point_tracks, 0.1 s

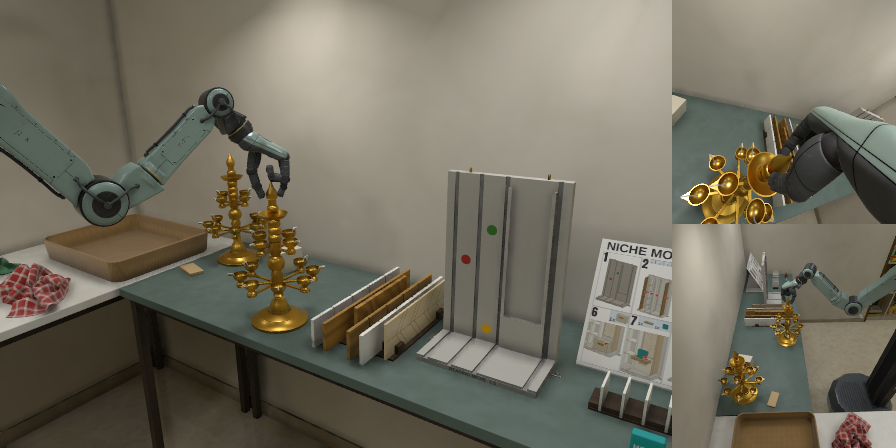R -168 -85 1382, 3 96 29, 94 -12 31, 18, tips 21 31 148, 20 81 151, 9 54 84, -13 50 74. Base. Camera 1484, -3 -96 -29
0: (267.4, 143.9, 1.347)
1: (263.2, 191.0, 1.376)
2: (277.4, 189.5, 1.388)
3: (0.021, 0.031, 0.148)
4: (0.020, 0.081, 0.151)
5: (0.009, 0.054, 0.084)
6: (-0.013, 0.050, 0.074)
base: (0.000, 0.000, 0.000)

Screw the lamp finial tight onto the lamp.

0: (267.5, 143.8, 1.347)
1: (263.6, 190.7, 1.376)
2: (277.1, 189.4, 1.387)
3: (0.005, 0.034, 0.148)
4: (0.034, 0.078, 0.151)
5: (0.008, 0.054, 0.085)
6: (-0.013, 0.050, 0.073)
